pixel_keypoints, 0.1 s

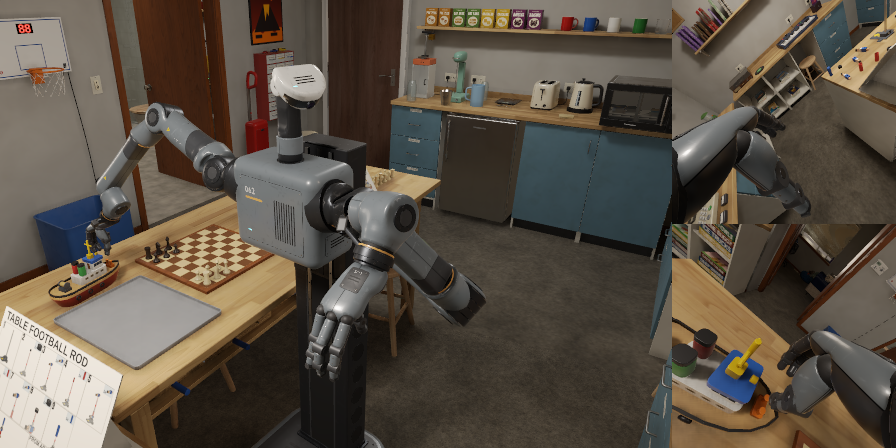R -814 89 1759, -1 91 42, -88 -21 43, 35, tips 16 21 124, 26 72 125, 6 72 124, -13 40 67. L 7 192 808, 0 91 42, 62 -33 72, 96, tips 17 13 122, 29 -106 123, 6 -107 125, -18 -107 121. Base. Camera 914, 0 -91 -42

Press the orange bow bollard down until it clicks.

R259486498270535499261531497t500500500i500500500m500500500r500500500 L504581500 B500500500
